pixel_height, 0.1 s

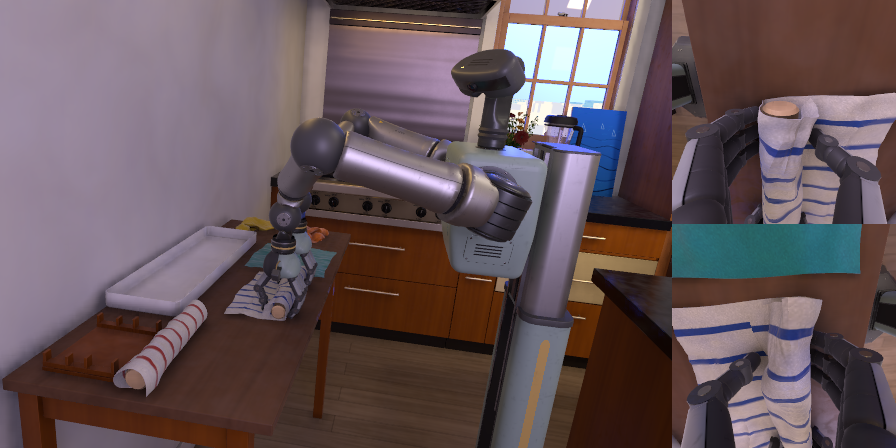R -77 526 1279, 1 100 0, 99 -1 -14, 53, tips 0 -37 145, 23 34 147, 0 34 147, -23 34 147. L -96 526 1103, 0 100 1, -99 0 15, 53, tips 0 37 145, 23 -34 147, 0 -34 147, -23 -34 147. Base. Camera 545, 2 27 96, 100 -8 0

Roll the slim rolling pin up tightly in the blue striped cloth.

R292279019500500500479t500512500i500488500m500488500r500488500 L279305018500500500479t500488500i500512500m500512500r500512500 B500500500
